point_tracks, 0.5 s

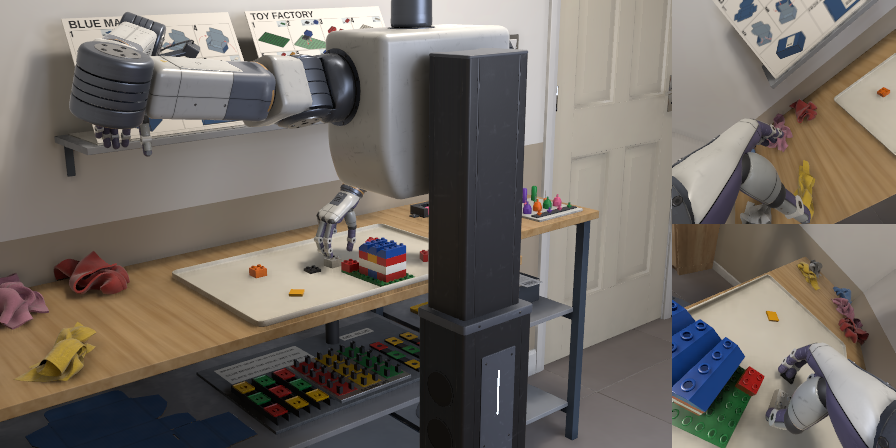R 7 61 2024, 2 96 27, -78 18 -60, 52, tips 15 13 125, 24 80 126, 6 80 125, -10 41 62, -22 40 56. L -368 -143 1514, 2 96 27, 59 20 -78, 96, tips 15 12 123, 21 -106 124, 4 -106 125, -13 -107 122, -28 -104 102. Base. Camera 658, -3 -96 -27
0: (336.7, 200.1, 1.992)
1: (349.0, 245.0, 2.046)
2: (326.1, 251.0, 2.002)
3: (0.015, 0.013, 0.125)
4: (0.024, 0.080, 0.126)
5: (0.006, 0.080, 0.125)
6: (-0.010, 0.041, 0.062)
7: (-0.022, 0.040, 0.056)
10: (127.0, 77.9, 1.482)
11: (146.1, 148.7, 1.469)
12: (120.8, 140.4, 1.560)
13: (0.015, 0.012, 0.123)
14: (0.021, -0.106, 0.124)
15: (0.004, -0.106, 0.125)
16: (-0.013, -0.107, 0.122)
17: (-0.028, -0.104, 0.102)
base: (0.000, 0.000, 0.000)

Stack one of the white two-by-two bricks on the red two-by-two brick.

0: (329.2, 200.4, 2.014)
1: (341.2, 244.8, 2.068)
2: (319.1, 250.7, 2.024)
3: (0.015, 0.014, 0.125)
5: (0.006, 0.079, 0.125)
6: (-0.010, 0.041, 0.066)
7: (-0.022, 0.040, 0.058)
10: (126.9, 78.3, 1.482)
11: (146.0, 149.0, 1.469)
12: (120.7, 140.7, 1.560)
